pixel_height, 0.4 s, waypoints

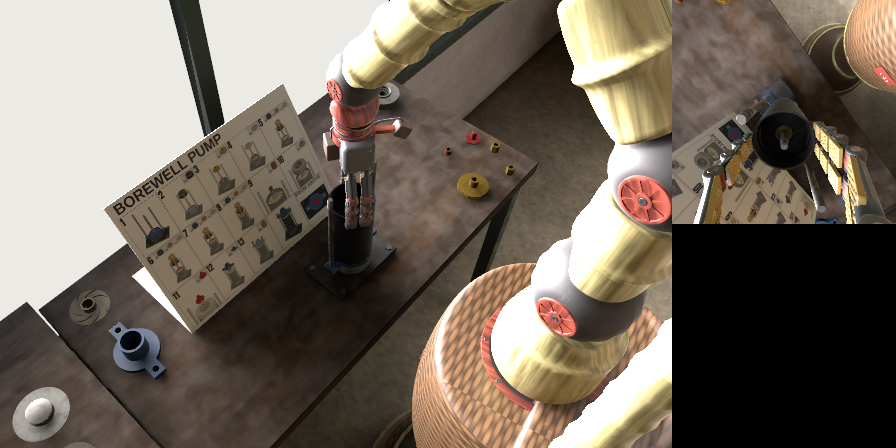R 24 856 681, 0 100 0, 21 0 -98, 84. Base. Camera 1060, 0 81 59, 100 1 0

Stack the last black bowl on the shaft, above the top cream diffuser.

R351198204500500500510 B500500500
